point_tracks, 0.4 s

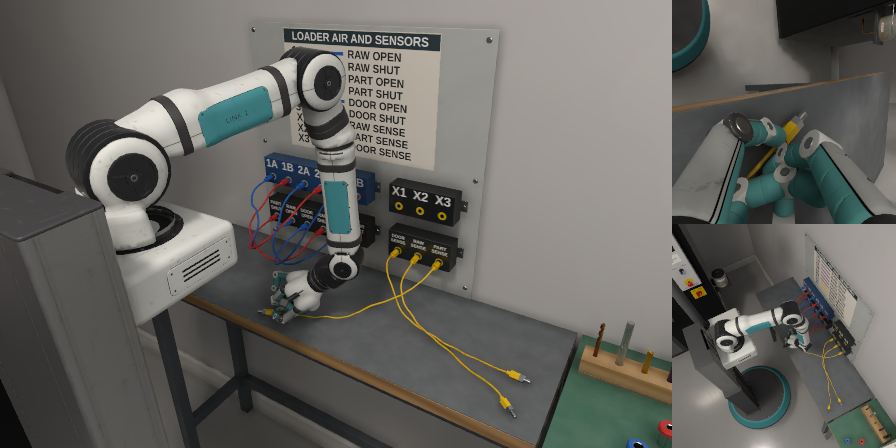R -147 212 1231, -68 53 52, 5 -66 75, 19, tips 0 -11 142, -14 4 120, 15 22 108, -9 12 146, 20 7 92. Base. Camera 1646, -4 -89 -46
0: (306.8, 286.8, 1.169)
1: (274.0, 315.8, 1.216)
2: (276.3, 303.1, 1.245)
3: (0.000, -0.011, 0.142)
4: (-0.014, 0.004, 0.120)
5: (0.015, 0.022, 0.108)
6: (-0.009, 0.012, 0.146)
7: (0.020, 0.007, 0.092)
base: (0.000, 0.000, 0.000)

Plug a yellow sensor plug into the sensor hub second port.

0: (306.4, 286.2, 1.168)
1: (273.7, 314.8, 1.216)
2: (275.8, 303.1, 1.243)
3: (0.000, -0.013, 0.144)
4: (-0.015, 0.005, 0.118)
5: (0.016, 0.022, 0.108)
6: (-0.006, 0.006, 0.147)
7: (0.020, 0.007, 0.093)
